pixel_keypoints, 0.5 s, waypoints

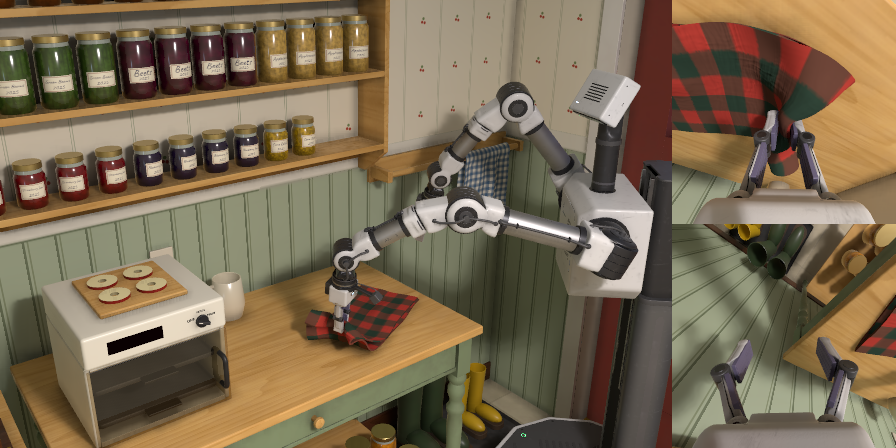R 284 25 2226, -16 81 57, -35 49 -80, 81. L 14 268 1821, -5 87 49, -47 41 -78, 15. Camera 971, -1 -93 -36

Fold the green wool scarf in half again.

R594465500 L519537523515596527519588523
